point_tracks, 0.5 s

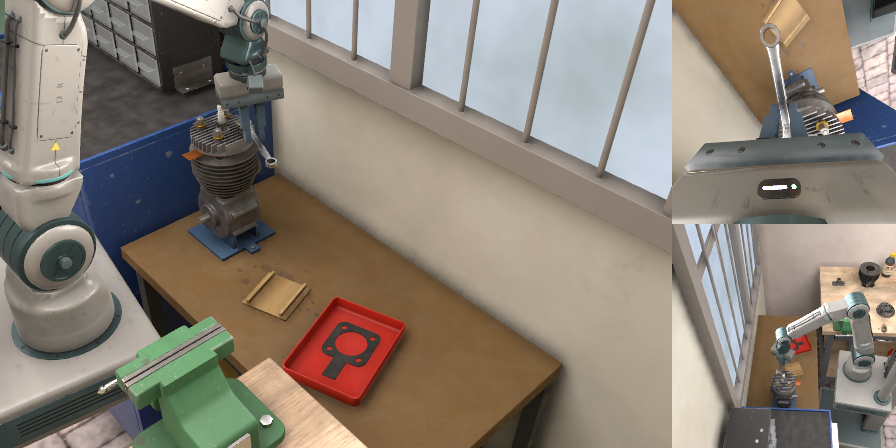R -149 -164 1288, 1 77 63, -94 23 -26, 13. Base. Camera 943, 2 -79 -61
0: (246.9, 72.9, 1.212)
1: (261.9, 131.0, 1.293)
2: (244.0, 134.6, 1.284)
base: (0.000, 0.000, 0.000)

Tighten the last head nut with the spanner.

0: (229.7, 73.6, 1.209)
1: (239.7, 134.1, 1.284)
2: (228.6, 134.1, 1.283)
